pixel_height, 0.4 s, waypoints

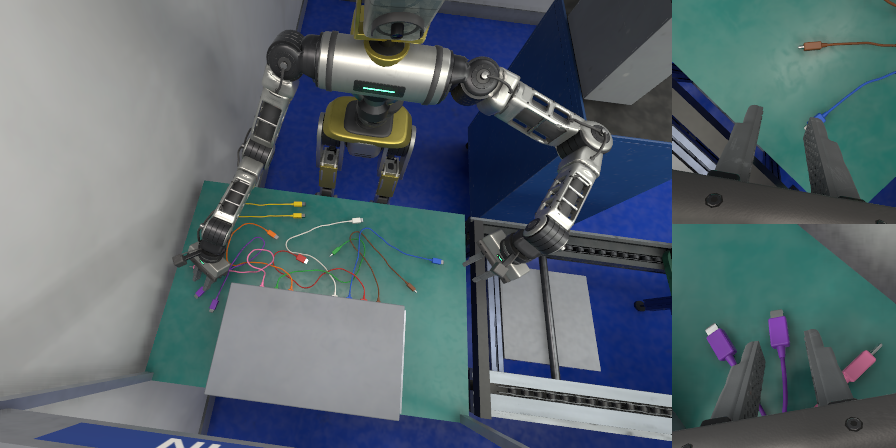R -354 925 160, -40 79 -47, -76 0 65, 33. L 384 780 169, -31 94 -15, -45 0 89, 34. Base. Camera 971, 4 94 35, 100 -4 0

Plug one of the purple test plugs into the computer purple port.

R200289021511504491500 L472269191 B500500500
